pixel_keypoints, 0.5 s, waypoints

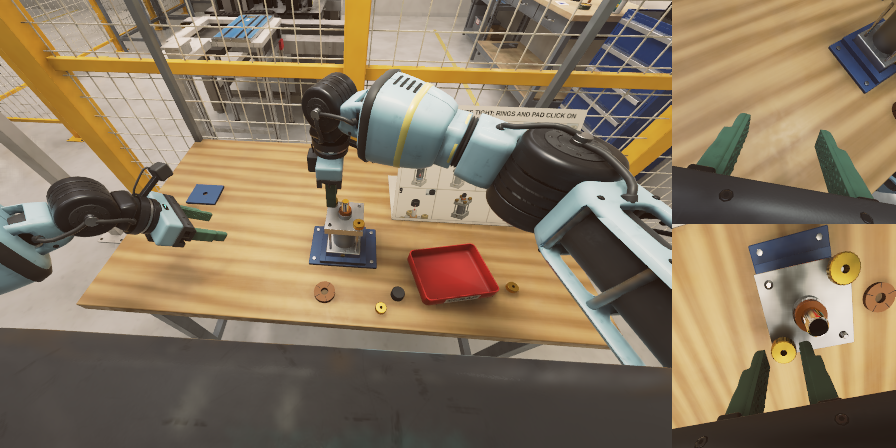R -9 -63 560, 0 62 78, -7 78 -62, 31. L -272 4 549, 48 14 87, 66 58 -47, 64. Base. Camera 558, 0 -62 -78

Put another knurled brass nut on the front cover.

R505361342494431374515457368 L316487499
